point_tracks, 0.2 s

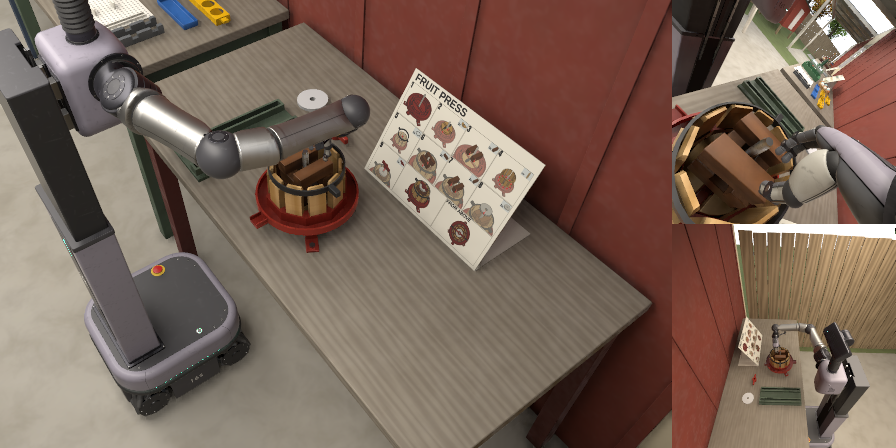R -38 -170 1513, -4 66 75, -58 -63 52, 35, tips 13 15 105, 20 64 106, 5 63 105, -8 34 55. Base. Camera 1245, 0 -64 -77
0: (319.9, 109.2, 1.423)
1: (325.5, 156.8, 1.499)
2: (312.1, 143.2, 1.527)
3: (0.013, 0.015, 0.105)
4: (0.020, 0.064, 0.106)
5: (0.005, 0.063, 0.105)
6: (-0.008, 0.034, 0.055)
base: (0.000, 0.000, 0.000)

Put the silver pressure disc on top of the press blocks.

0: (307.3, 88.2, 1.431)
1: (312.5, 136.9, 1.506)
2: (302.0, 122.8, 1.537)
